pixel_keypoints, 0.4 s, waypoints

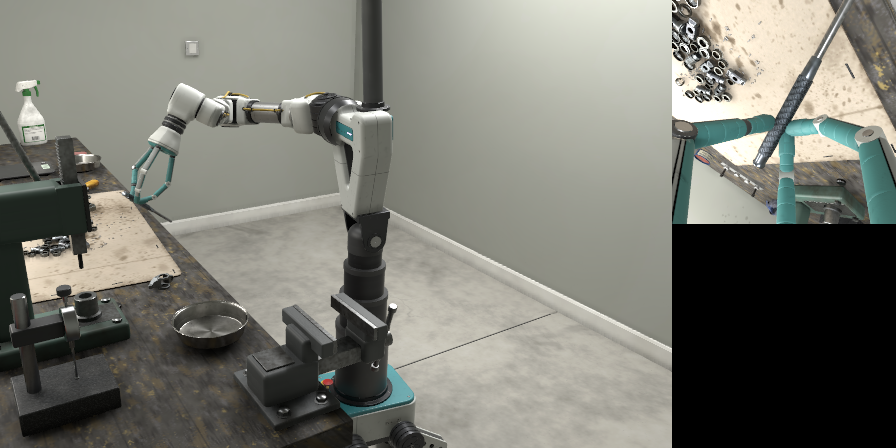R -518 -64 1637, -41 90 -11, 79 30 -53, 6, tips 0 -16 198, 5 5 197, -2 4 198. Base. Camera 655, 2 -94 -35

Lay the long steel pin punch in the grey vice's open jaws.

R349416442318472447323476423t500530488i470481482m527472481 B500500500
